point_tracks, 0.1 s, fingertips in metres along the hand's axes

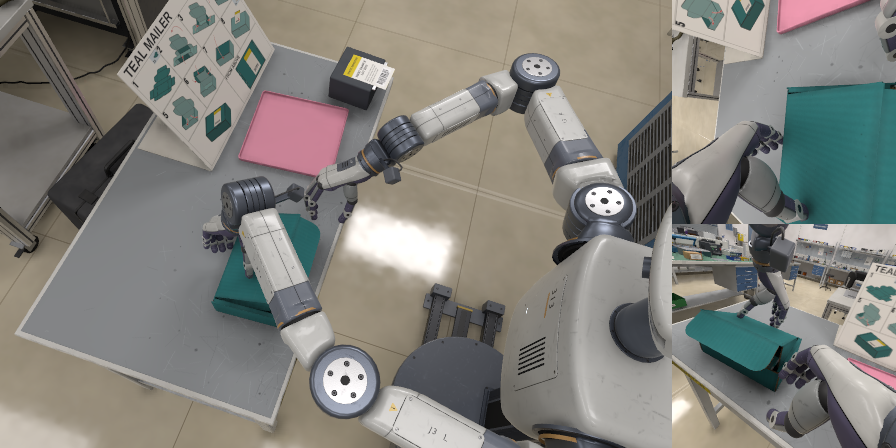R -16 -19 1027, -20 79 58, -98 -16 -12, 44, tips 15 17 124, 21 76 125, 4 77 126, -12 77 122, -28 79 109. L -197 67 971, -4 83 56, 57 48 -67, 86, tips 15 4 124, 21 -98 125, 4 -97 125, -12 -98 121, -28 -98 106. Base. Camera 994, 7 -44 -89
0: (339.1, 165.8, 0.957)
1: (342.2, 216.6, 1.031)
2: (312.6, 211.7, 1.023)
3 thumb: (0.015, 0.017, 0.124)
4 index: (0.021, 0.076, 0.125)
5 middle: (0.004, 0.077, 0.126)
6 ring: (-0.012, 0.077, 0.122)
7 little: (-0.028, 0.079, 0.109)
10: (231.9, 206.1, 0.903)
11: (248.6, 271.1, 0.935)
12: (225.6, 243.1, 1.006)
13 thumb: (0.015, 0.004, 0.124)
14 index: (0.021, -0.098, 0.125)
15 middle: (0.004, -0.097, 0.125)
16 ring: (-0.012, -0.098, 0.121)
17 little: (-0.028, -0.098, 0.106)
base: (0.000, 0.000, 0.000)

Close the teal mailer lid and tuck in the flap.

0: (362.6, 178.1, 0.950)
1: (363.2, 225.0, 1.033)
2: (333.9, 219.1, 1.027)
5 middle: (0.004, 0.077, 0.125)
6 ring: (-0.012, 0.076, 0.122)
10: (231.9, 206.5, 0.903)
11: (248.2, 271.0, 0.937)
12: (225.8, 243.5, 1.006)
13 thumb: (0.016, 0.001, 0.125)
14 index: (0.021, -0.097, 0.125)
17 little: (-0.028, -0.097, 0.105)
